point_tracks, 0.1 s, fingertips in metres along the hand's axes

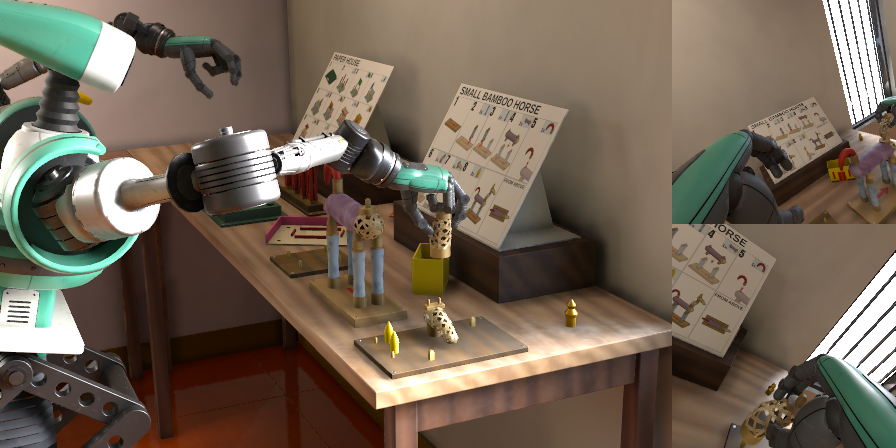R 170 -2 1614, 33 84 43, 92 -39 6, 26, tips 15 25 124, 23 65 125, 6 67 125, -9 41 57, -21 41 52. L -226 -272 1938, 48 87 -9, -87 49 1, 39, tips 15 -20 124, 24 -74 125, 6 -74 125, -10 -41 66, -21 -39 60. Base. Camera 635, -3 -96 -28
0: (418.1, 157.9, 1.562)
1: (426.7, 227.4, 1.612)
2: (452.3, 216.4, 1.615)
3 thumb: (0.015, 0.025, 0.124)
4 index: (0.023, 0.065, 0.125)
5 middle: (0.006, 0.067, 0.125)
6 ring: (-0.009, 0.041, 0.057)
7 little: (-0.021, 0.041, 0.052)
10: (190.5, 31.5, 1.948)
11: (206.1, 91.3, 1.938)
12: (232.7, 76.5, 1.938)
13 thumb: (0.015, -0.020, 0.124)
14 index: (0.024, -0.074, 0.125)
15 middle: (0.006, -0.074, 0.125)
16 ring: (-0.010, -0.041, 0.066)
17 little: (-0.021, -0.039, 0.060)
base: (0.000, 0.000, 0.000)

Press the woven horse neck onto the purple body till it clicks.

0: (396.5, 132.9, 1.572)
1: (409.2, 200.7, 1.624)
2: (426.1, 193.2, 1.627)
3 thumb: (0.016, 0.037, 0.121)
4 index: (0.023, 0.060, 0.123)
5 middle: (0.006, 0.062, 0.123)
6 ring: (-0.010, 0.042, 0.057)
10: (190.4, 31.5, 1.948)
11: (206.2, 91.3, 1.938)
12: (232.5, 76.6, 1.938)
15 middle: (0.006, -0.073, 0.125)
16 ring: (-0.010, -0.041, 0.065)
